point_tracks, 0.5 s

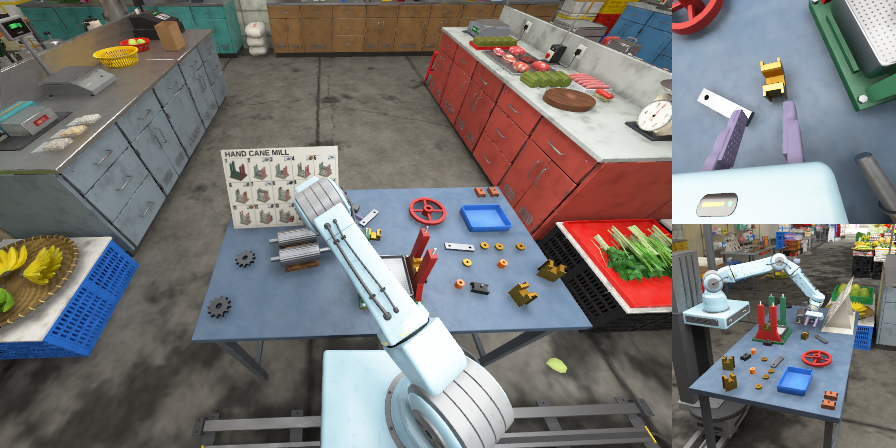R 82 14 928, 80 47 37, -14 75 -65, 44. Base. Head 0 49. Camera 779, 0 -65 -76
0: (330.9, 211.1, 0.884)
1: (358.0, 220.5, 0.949)
2: (356.6, 233.7, 0.908)
base: (0.000, 0.000, 0.000)
head: (-0.002, 0.860)

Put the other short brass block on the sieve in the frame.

0: (336.2, 215.8, 0.897)
1: (362.6, 224.7, 0.962)
2: (361.4, 237.9, 0.921)
